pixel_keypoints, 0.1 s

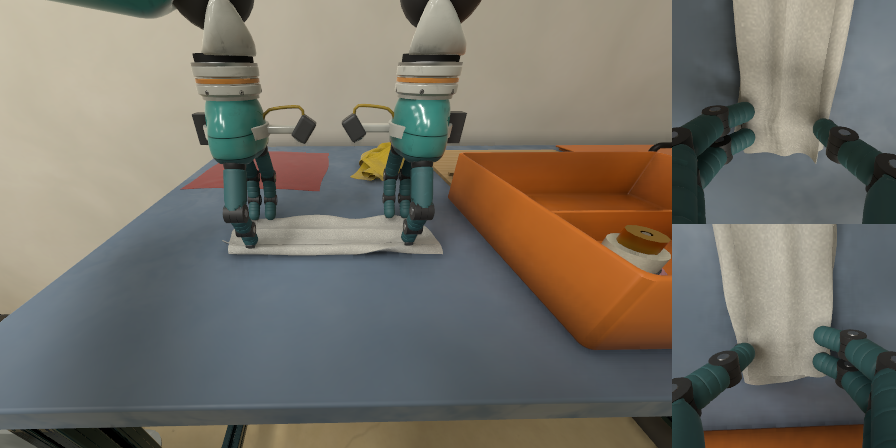R 90 -6 332, 0 85 53, -1 -53 85, 45, tips 0 -32 145, 12 31 146, -12 31 146. L -105 -3 328, 0 85 53, 2 53 -85, 45, tips 0 32 146, 12 -31 147, -12 -31 147. Base. Head 0 32. Camera 198, 0 -85 -53

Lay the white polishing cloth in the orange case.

R582352503571512509560477497t500500500i500500500m500500500 L401354503413519496426477508t500500500i500500500m500500500 B500500500 E501500
